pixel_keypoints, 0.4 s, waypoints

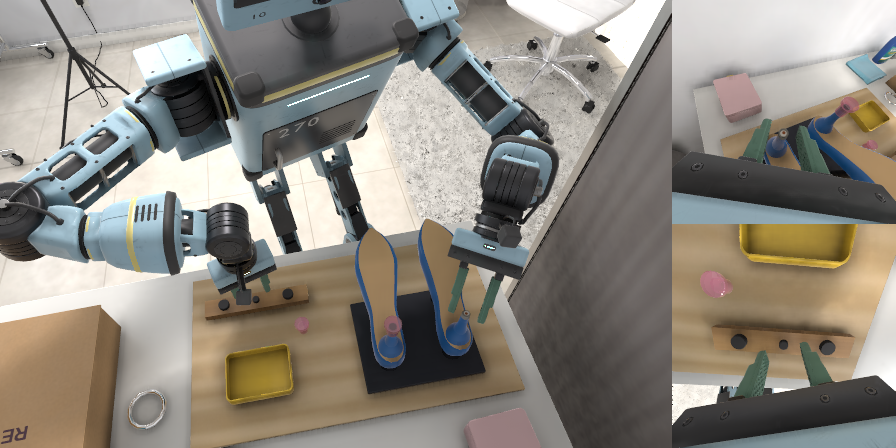R -165 133 929, 5 58 81, -89 39 -23, 44. L 210 137 746, -29 95 10, -91 -30 29, 36. Base. Camera 878, -5 -59 -81

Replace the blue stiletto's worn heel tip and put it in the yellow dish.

R406561516 L654520501624623493636630507 B500500500
